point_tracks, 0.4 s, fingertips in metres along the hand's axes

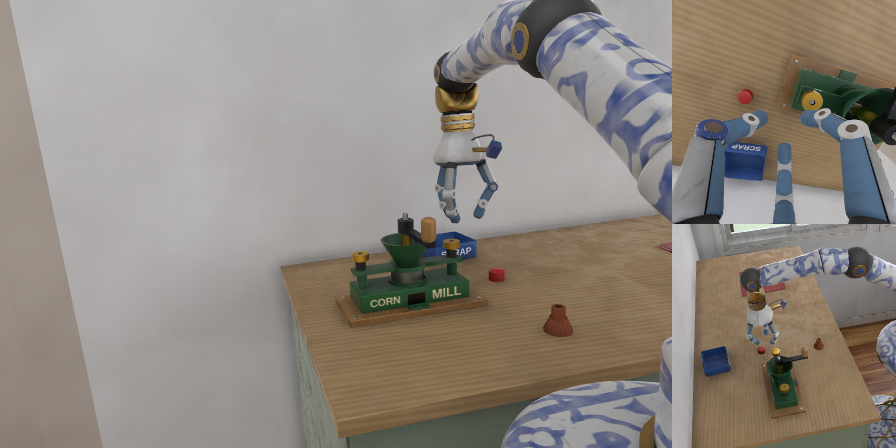R 232 -22 949, 8 98 18, -99 7 7, 44, tips 0 -30 147, 26 15 147, -26 15 146. Base. Camera 369, -8 -97 -23
0: (457.6, 145.8, 0.928)
1: (477.8, 209.9, 0.947)
2: (442.9, 212.5, 0.951)
3 thumb: (0.000, -0.030, 0.147)
4 index: (0.026, 0.015, 0.147)
5 middle: (-0.026, 0.015, 0.146)
base: (0.000, 0.000, 0.000)

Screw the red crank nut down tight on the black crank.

0: (492.5, 181.0, 0.971)
1: (508.1, 240.3, 1.003)
2: (477.1, 243.9, 0.994)
4 index: (0.026, 0.016, 0.147)
5 middle: (-0.026, 0.016, 0.146)
